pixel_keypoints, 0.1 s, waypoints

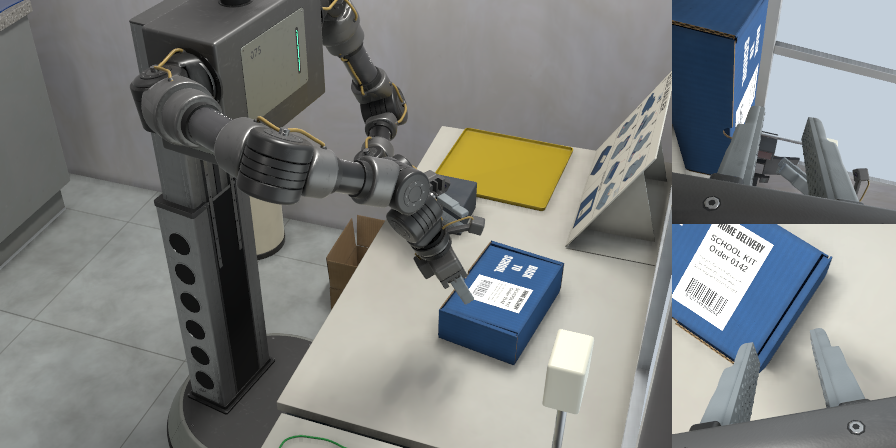R 231 118 1656, 47 64 61, 24 57 -79, 40. L 261 -9 1889, 63 48 -61, -1 -78 -63, 30. Base. Camera 1252, -4 -80 -59

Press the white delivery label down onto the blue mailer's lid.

R599533501619579501631609501 L584453500624478500623506500 B500500500
